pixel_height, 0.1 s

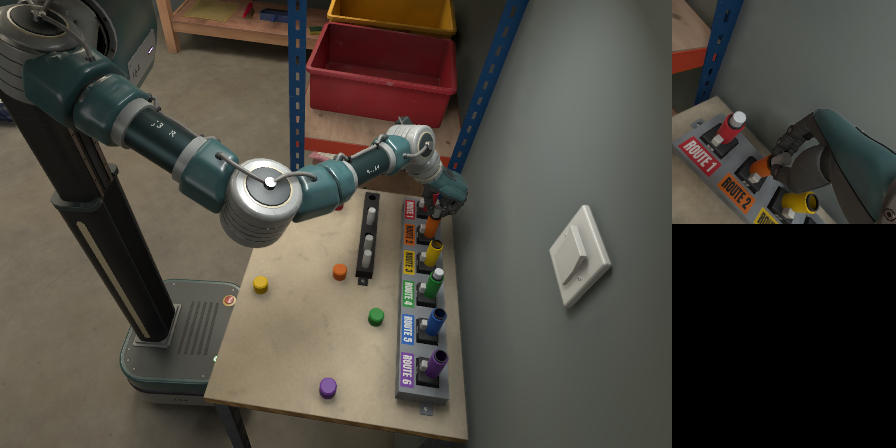R 271 653 628, 2 100 -1, 99 -2 13, 9, tips 15 33 125, 24 56 126, 6 58 125, -11 43 56, -22 41 51. Base. Camera 786, 5 75 66, 100 -7 0

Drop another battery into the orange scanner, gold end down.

R436209132500500500491t501516495i499493498m500493497r500500500l501500501
